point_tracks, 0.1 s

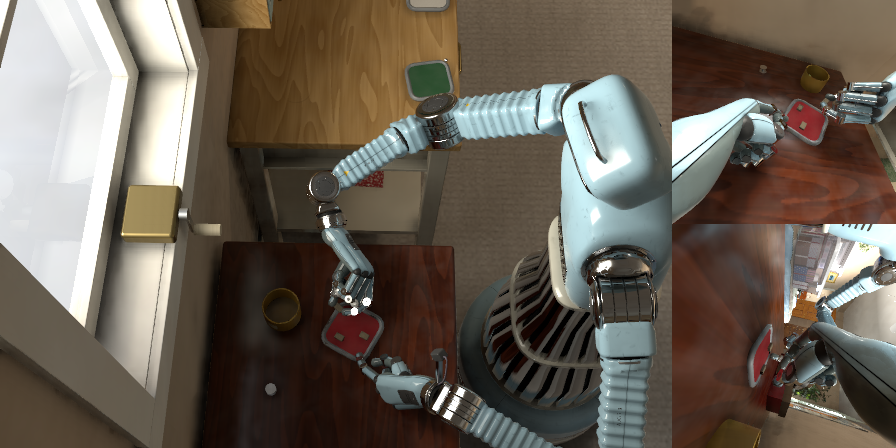R 11 168 1694, -52 84 17, 80 54 -25, 0, tips 16 71 127, 17 104 128, 7 68 76, -9 63 66, -21 61 58. L 121 269 1655, 26 -46 85, 88 -26 -41, 0, tips 34 -119 85, 32 -167 127, 6 -63 69, -9 -58 63, -21 -58 57. Camera 2424, -3 -43 -90
0: (370.5, 255.8, 1.674)
1: (336.4, 301.2, 1.697)
2: (344.2, 306.6, 1.692)
3: (0.016, 0.071, 0.127)
4: (0.017, 0.104, 0.128)
5: (0.007, 0.068, 0.076)
6: (-0.009, 0.063, 0.066)
7: (-0.021, 0.061, 0.058)
10: (382.5, 393.4, 1.554)
11: (399.1, 354.6, 1.651)
12: (390.2, 356.5, 1.659)
13: (0.034, -0.119, 0.085)
14: (0.032, -0.167, 0.127)
15: (0.006, -0.063, 0.069)
16: (-0.009, -0.058, 0.063)
17: (-0.021, -0.058, 0.057)

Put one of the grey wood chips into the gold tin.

0: (359.9, 258.1, 1.653)
1: (320.9, 298.3, 1.685)
2: (327.6, 304.8, 1.679)
3: (0.016, 0.074, 0.127)
4: (0.017, 0.101, 0.127)
5: (0.007, 0.068, 0.075)
6: (-0.010, 0.063, 0.067)
7: (-0.020, 0.061, 0.058)
10: (382.1, 393.8, 1.556)
11: (399.3, 355.1, 1.653)
12: (390.5, 357.1, 1.662)
13: (0.035, -0.119, 0.085)
14: (0.028, -0.168, 0.126)
